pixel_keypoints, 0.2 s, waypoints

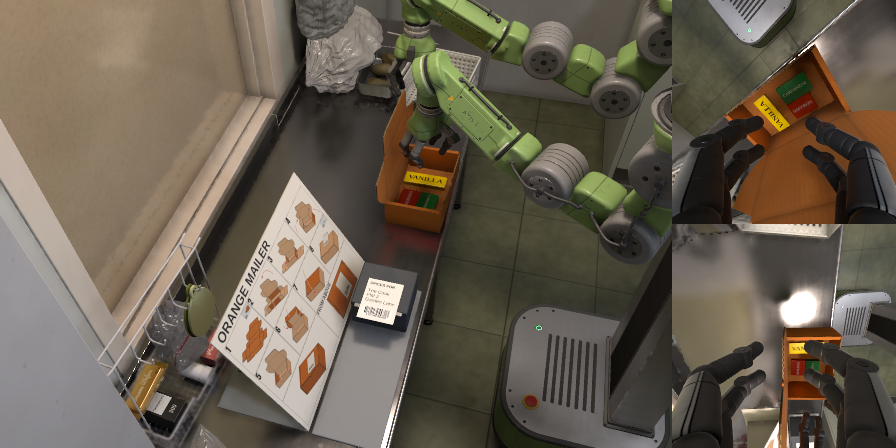R 187 -328 1581, 2 73 68, 94 21 -25, 45, tips 18 -30 147, 18 31 146, -18 31 147, -18 -30 146. L 209 -167 1494, 6 52 85, -83 50 -25, 46, tips 19 31 147, 18 -31 147, -18 -31 147, -18 31 146. Base. Camera 1998, -5 -66 -75

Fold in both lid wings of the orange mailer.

R578232500563296499587302501i500500500m500500500r500500500 L584348472568409475597394470t500500500i500500500m500500499r500499500 B500500500
